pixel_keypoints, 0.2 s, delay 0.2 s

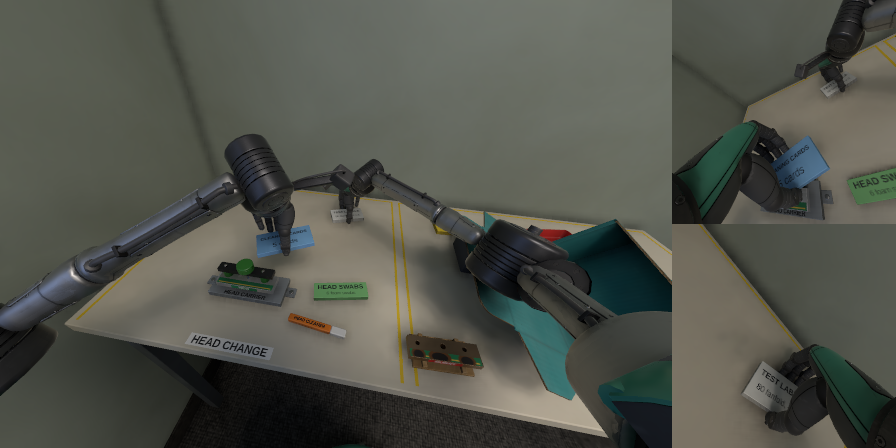R 33 -39 748, -4 76 65, -20 -65 74, 49, tips 15 8 124, 21 72 125, 4 72 125, -13 72 122, -28 69 109. L -104 22 452, -4 75 66, 25 64 -72, 51, tips 14 -7 124, 20 -73 125, 4 -73 126, -12 -72 122, -28 -68 109. Base. Head -15 32. Camera 1284, 4 -77 -64

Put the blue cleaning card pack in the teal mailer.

R513420473511478483507463469t500517499i500490498m500496499r500498499l500499500 L440437502450529514447501490t500483499i500510498m500506499r499502499l500500500 B500500500
